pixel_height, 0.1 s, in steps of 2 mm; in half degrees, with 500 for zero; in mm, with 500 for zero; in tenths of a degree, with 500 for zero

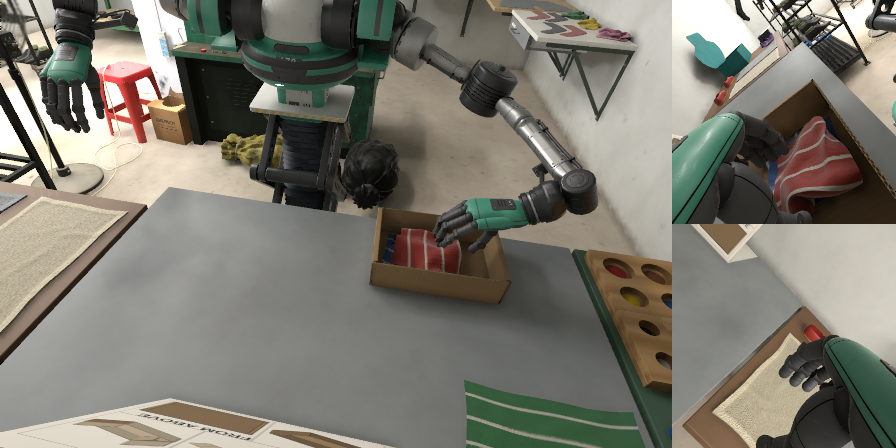R -476 345 707, 0 99 -10, 6 -10 -99, 60, tips 15 9 125, 21 85 125, 4 84 126, -13 85 122, -28 87 109. L 264 491 543, -31 95 4, 94 32 -14, 60, tips 15 -9 124, 21 -84 125, 4 -84 125, -12 -85 121, -28 -87 109. Base. Camera 1357, 3 65 76, 100 -5 0

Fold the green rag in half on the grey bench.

R090118506t500500500m500500500l500501500 L459236438499497499501t500500500i500500500m500500500r500500500l500501500 B500500500
